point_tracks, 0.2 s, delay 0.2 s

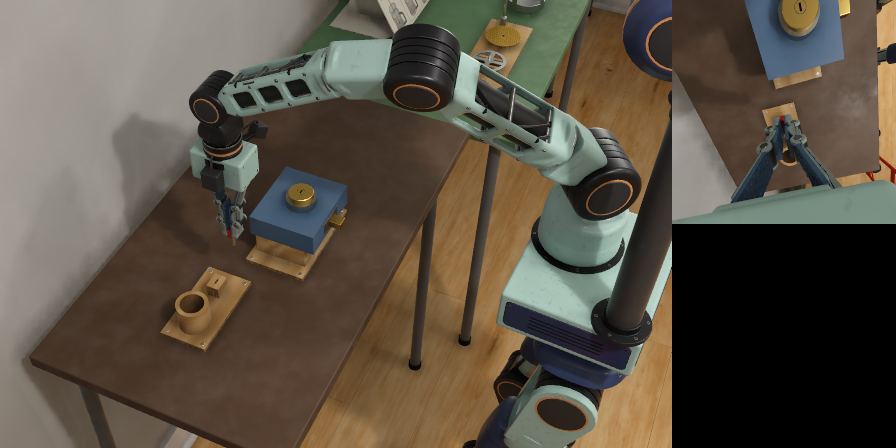R -181 2 1600, 0 69 72, 91 31 -29, 5. Base. Camera 1299, 0 -70 -72
0: (225.3, 174.2, 1.513)
1: (224.9, 222.2, 1.603)
2: (237.3, 226.6, 1.596)
base: (0.000, 0.000, 0.000)

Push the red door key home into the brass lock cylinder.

0: (264.0, 135.6, 1.529)
1: (263.0, 185.7, 1.619)
2: (273.1, 189.0, 1.613)
